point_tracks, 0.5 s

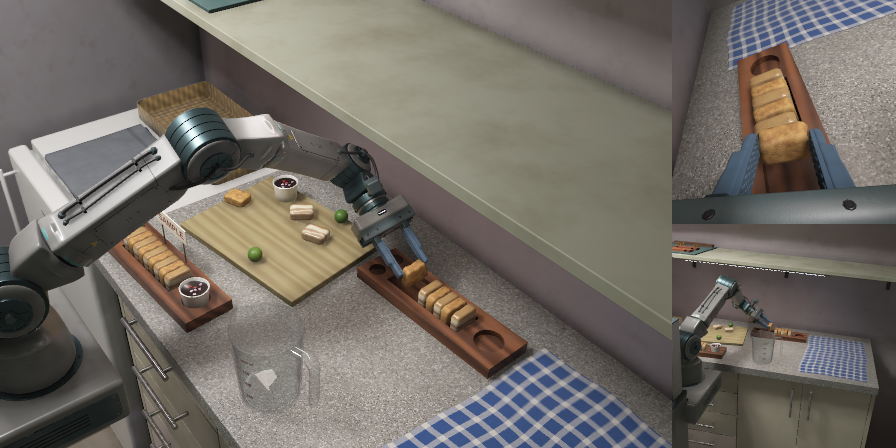R 137 74 1411, 51 83 -23, -85 45 -26, 43. Base. Camera 979, 0 -80 -60
0: (375.1, 209.7, 1.438)
1: (423.1, 255.3, 1.419)
2: (394.8, 271.3, 1.403)
base: (0.000, 0.000, 0.000)

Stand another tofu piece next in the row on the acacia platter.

0: (380.6, 219.6, 1.444)
1: (429.2, 264.3, 1.430)
2: (404.7, 278.2, 1.399)
